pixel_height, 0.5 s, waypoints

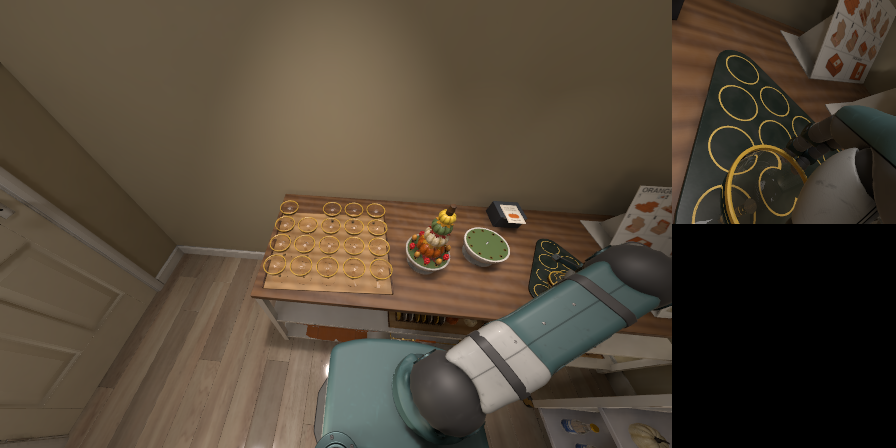R 812 749 349, 0 100 0, 90 0 44, 75, tips 14 2 125, 21 94 126, 4 91 125. Base. Camera 858, 0 77 64, 100 0 0

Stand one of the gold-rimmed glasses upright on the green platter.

R562282108500500500515t500491500i500506500m500510500 B500500500
